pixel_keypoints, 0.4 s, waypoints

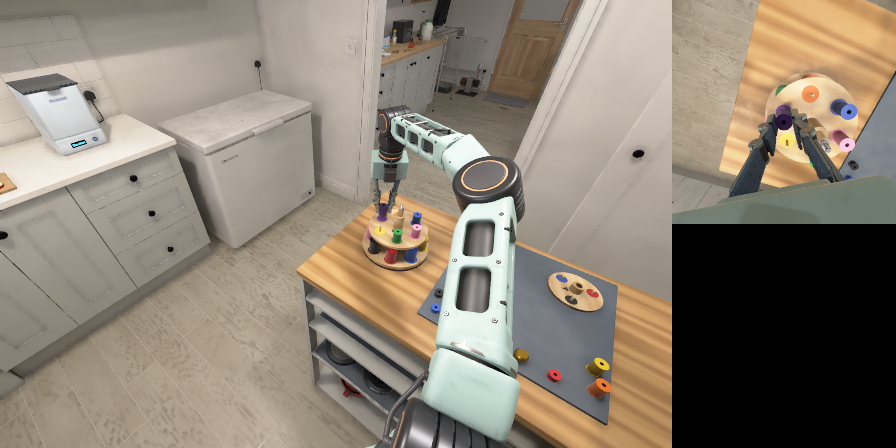R 150 -58 924, 2 70 72, 100 3 -6, 24. Base. Camera 1582, 0 -76 -65

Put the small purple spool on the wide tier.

R549432516540478513551478514 B500500500
